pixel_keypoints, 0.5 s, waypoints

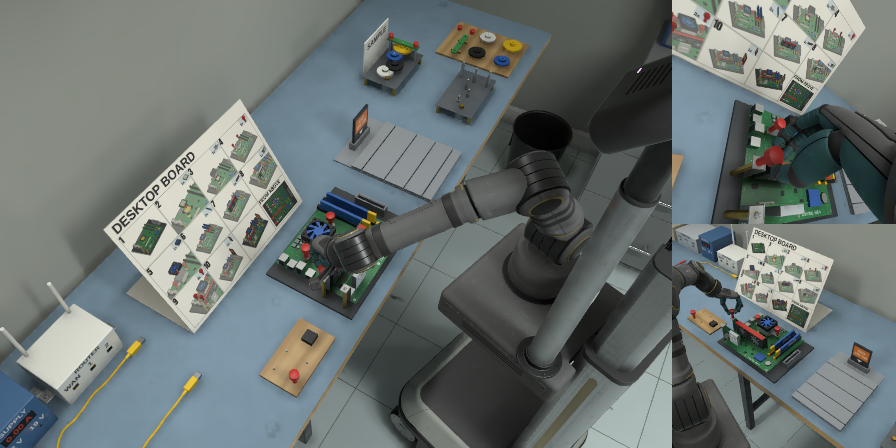R -24 89 1235, 1 60 80, -46 -71 54, 12, tips 6 27 104, 20 54 105, 5 50 104. Base. Camera 1157, 0 -61 -79

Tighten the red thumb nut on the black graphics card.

R486513499497567503477562494t501496500i500503500m500505500 B500500500
